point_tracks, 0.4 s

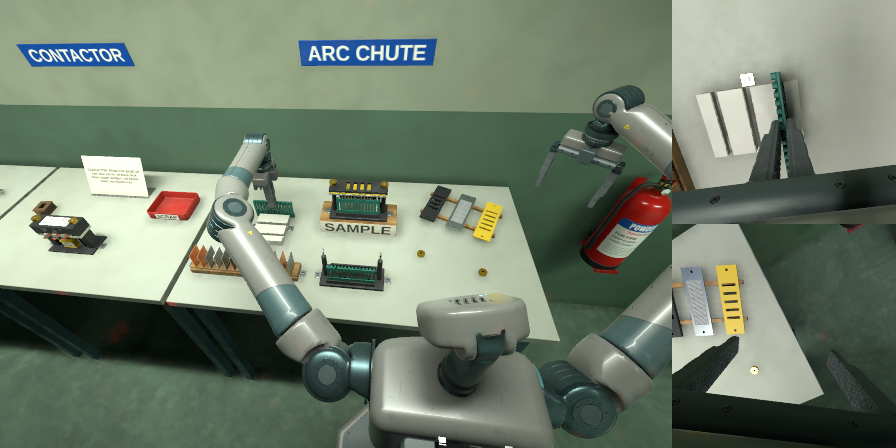R 647 -92 921, 6 68 73, 73 47 -49, 128. L -242 -81 1246, 6 68 73, 14 -73 67, 9. Base. Camera 923, -6 -68 -73
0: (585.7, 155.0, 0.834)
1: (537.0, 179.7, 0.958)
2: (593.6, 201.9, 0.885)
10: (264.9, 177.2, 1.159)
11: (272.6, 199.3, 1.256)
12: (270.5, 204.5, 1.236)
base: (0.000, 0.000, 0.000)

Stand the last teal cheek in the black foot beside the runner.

0: (585.6, 154.9, 0.834)
1: (536.9, 179.6, 0.958)
2: (593.5, 201.8, 0.885)
10: (264.5, 175.0, 1.151)
11: (272.2, 197.5, 1.248)
12: (270.3, 202.3, 1.230)
